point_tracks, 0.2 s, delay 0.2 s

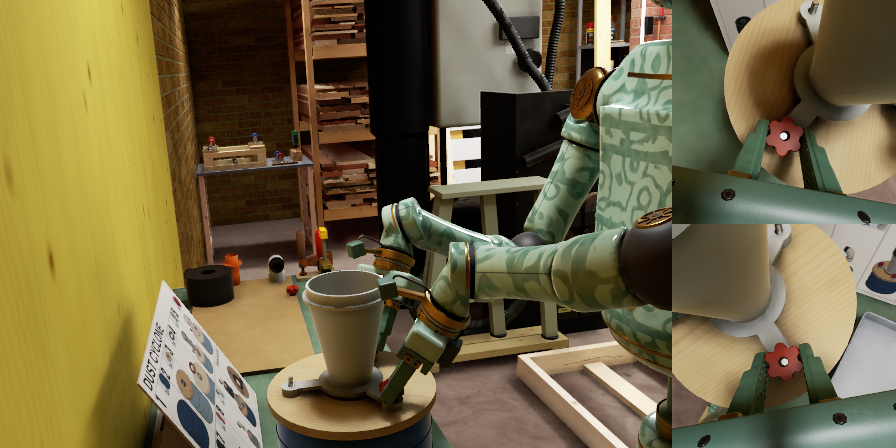R 55 194 1071, -30 94 -18, -73 -11 67, 32. L 82 231 917, -45 81 37, 32 -24 92, 32. Base. Camera 1436, -6 -97 -24
0: (389.2, 271.0, 1.092)
1: (380.4, 343.2, 1.054)
2: (356.6, 336.0, 1.089)
10: (435.6, 321.9, 0.873)
11: (396.6, 377.3, 0.940)
12: (388.0, 394.3, 0.893)
base: (0.000, 0.000, 0.000)

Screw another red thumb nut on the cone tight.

0: (389.2, 271.4, 1.092)
1: (378.7, 343.2, 1.056)
2: (357.8, 336.7, 1.087)
10: (432.6, 323.8, 0.863)
11: (398.3, 377.2, 0.937)
12: (385.0, 391.4, 0.898)
